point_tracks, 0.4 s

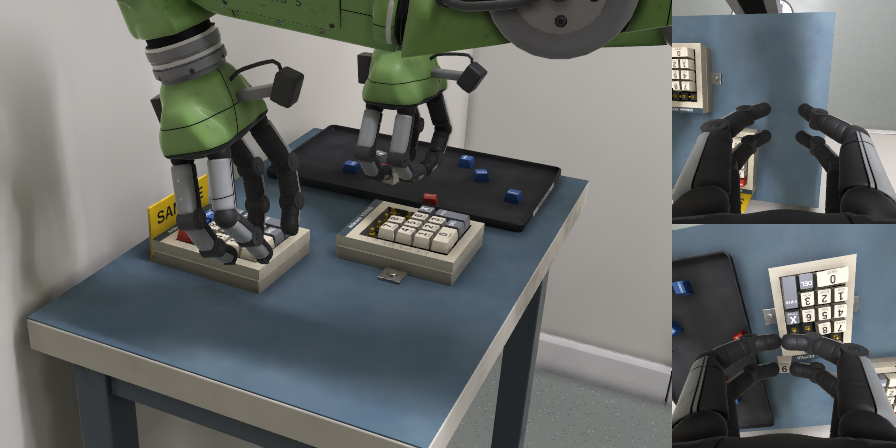R 76 -49 982, 5 91 41, -54 37 -75, 0, tips 18 -10 128, 18 5 127, -18 13 131, -18 -13 131. L -67 9 769, 30 87 39, -42 49 -77, 30, tips 18 23 146, 18 -23 147, -18 -23 147, -18 23 147. Base. Camera 452, 2 -90 -44
0: (403.1, 70.3, 0.933)
1: (409.7, 175.4, 0.990)
2: (400.8, 181.4, 0.975)
3: (0.018, -0.010, 0.128)
4: (0.018, 0.005, 0.127)
5: (-0.018, 0.013, 0.131)
6: (-0.018, -0.013, 0.131)
10: (205.6, 103.5, 0.722)
11: (241.4, 248.3, 0.750)
12: (269.9, 219.5, 0.788)
13: (0.018, 0.023, 0.146)
14: (0.018, -0.023, 0.147)
15: (-0.018, -0.023, 0.147)
16: (-0.018, 0.023, 0.147)
base: (0.000, 0.000, 0.000)

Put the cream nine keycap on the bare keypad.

0: (418.2, 94.3, 0.897)
1: (424.2, 201.5, 0.954)
2: (417.3, 208.8, 0.938)
4: (0.018, 0.005, 0.126)
5: (-0.018, 0.005, 0.127)
6: (-0.018, -0.005, 0.127)
10: (205.5, 103.6, 0.722)
11: (241.3, 248.4, 0.750)
12: (269.7, 219.6, 0.788)
